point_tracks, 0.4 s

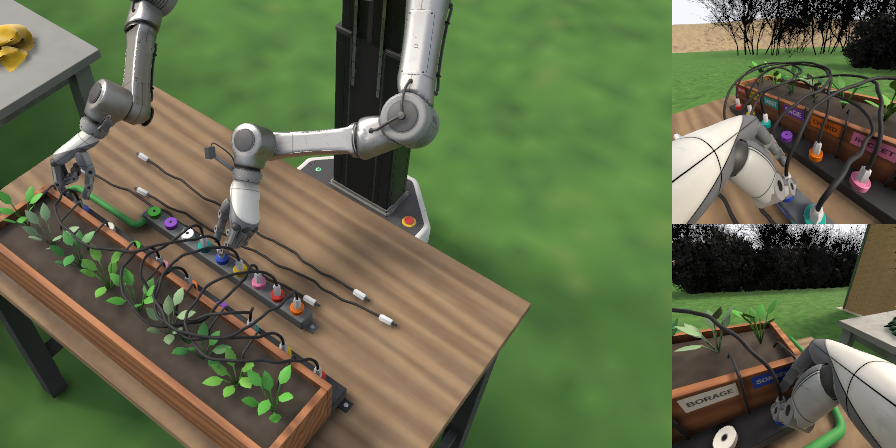R -593 -66 1666, 9 94 32, -98 15 -16, 9, tips 16 33 134, 17 67 135, 7 48 72, -11 44 66. L -253 43 1583, -50 69 51, -37 -71 59, 9, tips 16 -33 134, 17 -69 136, 7 -47 74, -11 -43 68. Base. Camera 1340, 2 -64 -77
0: (65.1, 142.8, 1.628)
1: (82.7, 193.2, 1.668)
2: (69.7, 195.0, 1.664)
3: (0.016, 0.033, 0.134)
4: (0.017, 0.067, 0.135)
5: (0.007, 0.048, 0.072)
6: (-0.011, 0.044, 0.066)
10: (243.3, 203.6, 1.522)
11: (217.2, 237.7, 1.592)
12: (220.9, 247.4, 1.575)
13: (0.016, -0.033, 0.134)
14: (0.017, -0.069, 0.136)
15: (0.007, -0.047, 0.074)
16: (-0.011, -0.043, 0.068)
base: (0.000, 0.000, 0.000)

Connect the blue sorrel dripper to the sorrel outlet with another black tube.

0: (64.6, 143.0, 1.627)
1: (81.6, 193.4, 1.668)
2: (70.6, 195.0, 1.664)
3: (0.016, 0.036, 0.135)
4: (0.017, 0.063, 0.135)
5: (0.006, 0.047, 0.080)
6: (-0.011, 0.043, 0.072)
10: (243.9, 203.8, 1.523)
11: (218.2, 238.8, 1.591)
12: (221.2, 246.6, 1.578)
13: (0.017, -0.038, 0.134)
14: (0.017, -0.064, 0.136)
15: (0.006, -0.047, 0.081)
16: (-0.011, -0.044, 0.072)
